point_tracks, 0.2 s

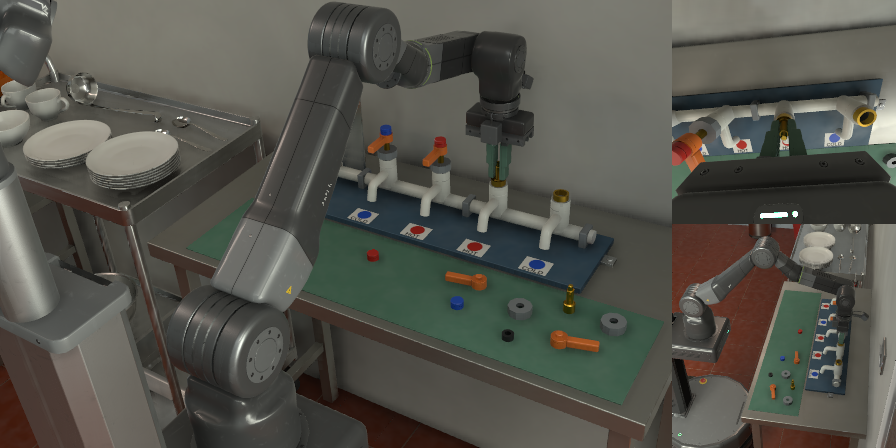R 298 -97 1511, 9 83 55, 82 25 -51, 11. Base. Camera 894, -9 -83 -55
0: (498.8, 110.7, 1.446)
1: (489.8, 168.2, 1.519)
2: (505.3, 171.8, 1.503)
base: (0.000, 0.000, 0.000)

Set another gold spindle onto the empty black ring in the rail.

0: (499.3, 111.3, 1.445)
1: (487.0, 168.0, 1.522)
2: (509.0, 173.1, 1.500)
